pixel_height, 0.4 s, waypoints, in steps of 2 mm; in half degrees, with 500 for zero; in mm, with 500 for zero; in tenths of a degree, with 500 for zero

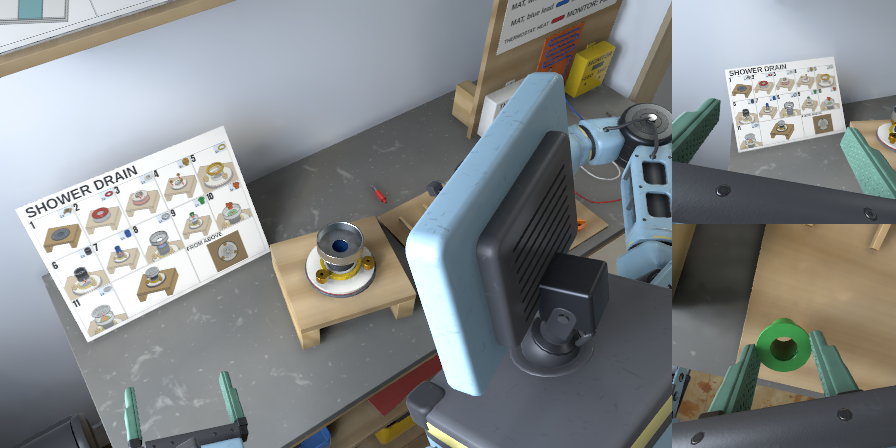R 249 984 769, 0 100 0, 45 0 89, 46. L -211 729 344, -36 7 93, 90 29 33, 110. Base. Camera 1910, -1 76 65, 100 1 0

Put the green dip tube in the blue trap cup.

R417217524500501500490 L178390590 B500500500
